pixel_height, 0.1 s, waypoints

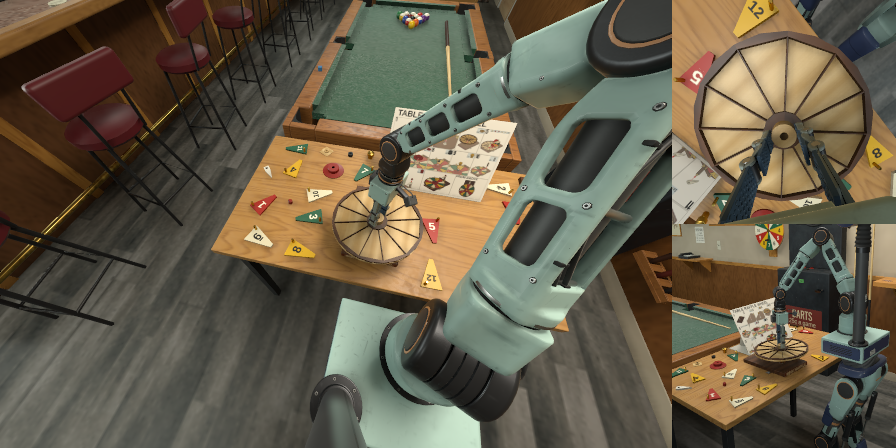R 138 610 399, -1 100 0, -65 -1 -76, 39. Base. Camera 750, 0 86 52, 100 0 0

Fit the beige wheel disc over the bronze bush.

R377215136500500500487 B500501500
